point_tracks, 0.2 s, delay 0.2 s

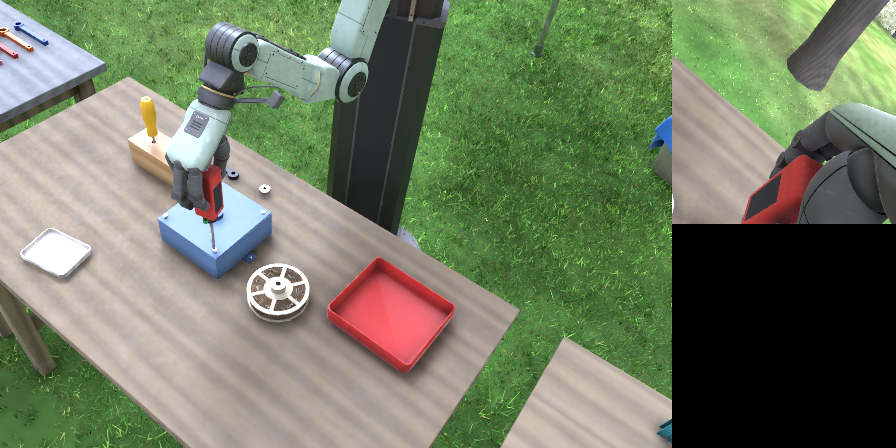R -233 -57 1079, -5 67 74, -53 62 -59, 35, tips 12 28 148, 30 80 149, 9 84 149, -14 52 67. Camera 1021, 7 -67 -74
0: (199.4, 141.2, 0.990)
1: (216.9, 183.1, 1.095)
2: (197.2, 200.8, 1.063)
3: (0.012, 0.028, 0.148)
4: (0.030, 0.080, 0.149)
5: (0.009, 0.084, 0.149)
6: (-0.014, 0.052, 0.067)

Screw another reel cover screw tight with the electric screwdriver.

0: (200.1, 147.0, 1.000)
1: (214.7, 190.4, 1.101)
2: (200.6, 203.1, 1.077)
3: (0.016, 0.066, 0.135)
4: (0.028, 0.063, 0.144)
5: (0.008, 0.064, 0.142)
6: (-0.013, 0.051, 0.068)
